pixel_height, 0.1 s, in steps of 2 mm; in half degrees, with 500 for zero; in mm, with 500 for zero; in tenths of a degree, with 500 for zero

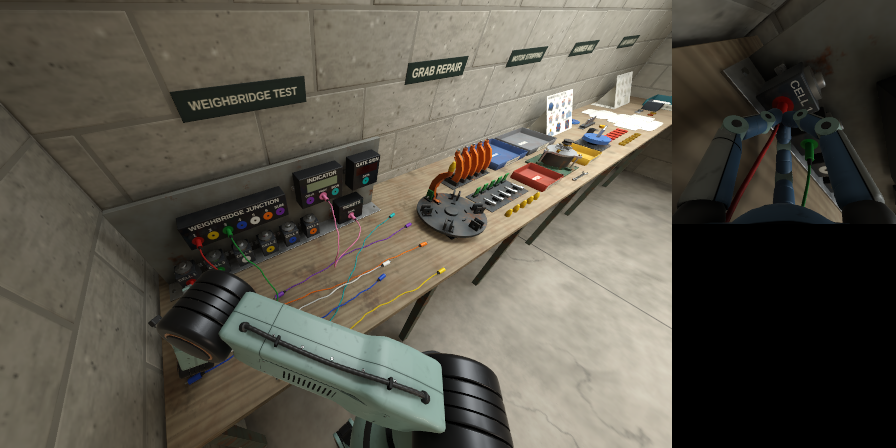R -479 672 388, -51 17 84, 70 -48 52, 2, tips 0 -10 146, 4 3 144, -10 6 145. Base. Camera 1567, 0 69 72, 100 0 0

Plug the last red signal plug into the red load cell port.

R191289448501499501498t500506497i497498499m509496497 B500500500
